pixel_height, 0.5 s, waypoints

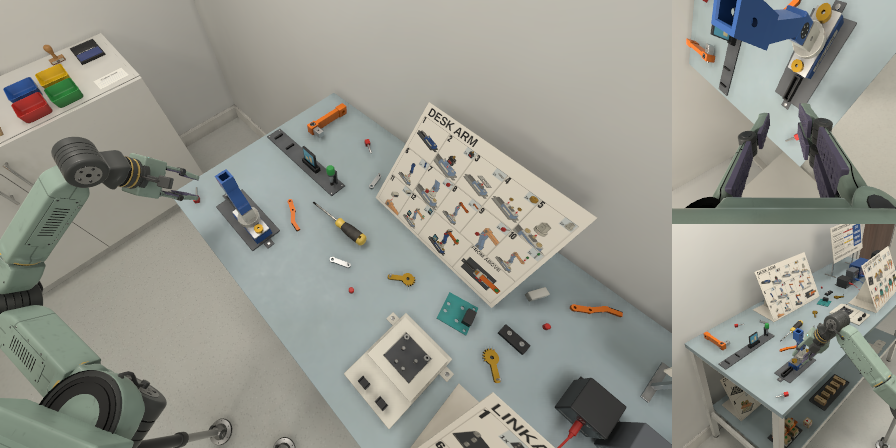R -404 631 488, 32 85 41, -28 50 -82, 36. Base. Camera 795, -5 86 50, 100 5 0

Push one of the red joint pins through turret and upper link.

R182185125504566554500 B500500500
